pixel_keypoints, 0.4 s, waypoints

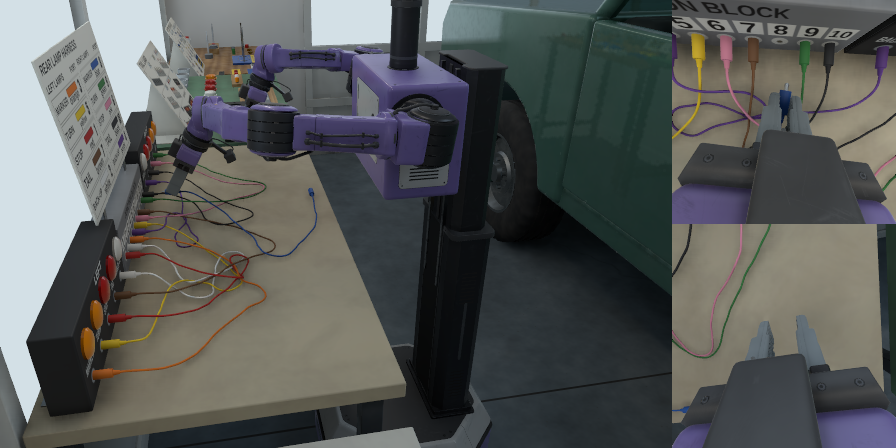R -271 -288 1653, -42 84 35, -18 -45 87, 30. L -392 -88 1363, -49 78 38, -5 -46 89, 12. Base. Camera 626, 0 -89 -46

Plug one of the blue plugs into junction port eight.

R422296500 L340401506321460497320466505 B500500500
